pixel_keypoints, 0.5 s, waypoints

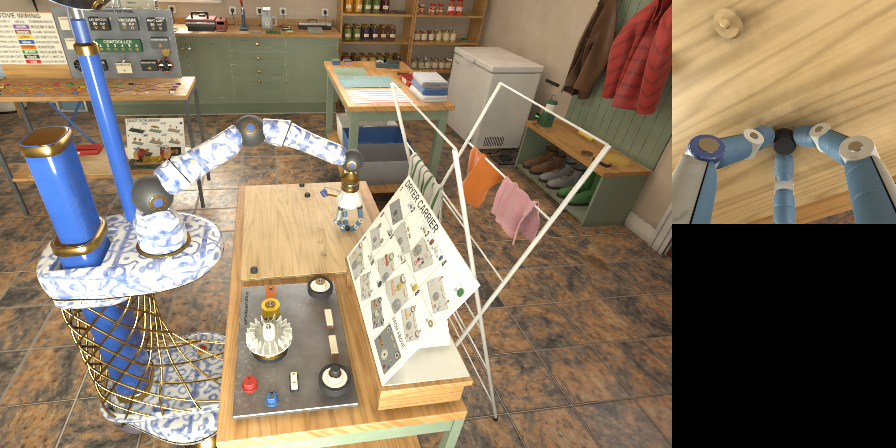R 40 7 1450, -4 83 56, 73 -36 58, 20, tips 0 -18 146, 16 9 147, -15 9 147. Base. Camera 837, 4 -83 -56

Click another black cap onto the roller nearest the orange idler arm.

R512454496508500500512496493t500514494i481489489m520489488 B500500500
